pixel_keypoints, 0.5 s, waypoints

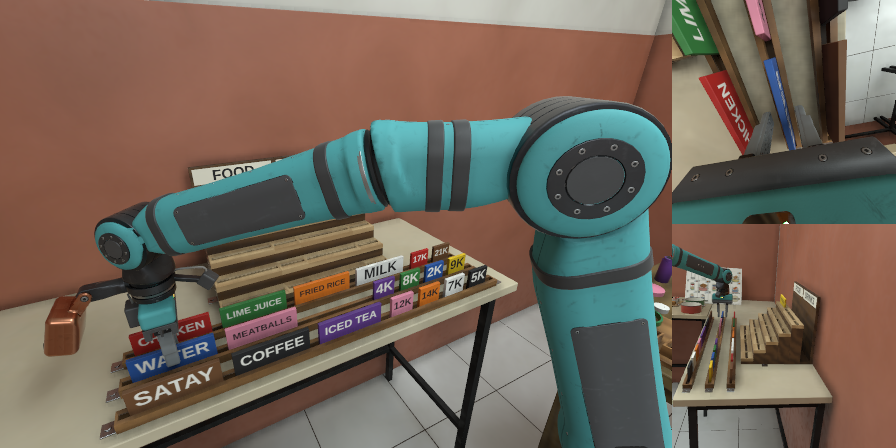R -288 221 575, 2 92 40, 45 35 -82, 32. Base. Camera 463, -2 -92 -40

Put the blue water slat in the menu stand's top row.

R320603504337682480337693525 B500500500
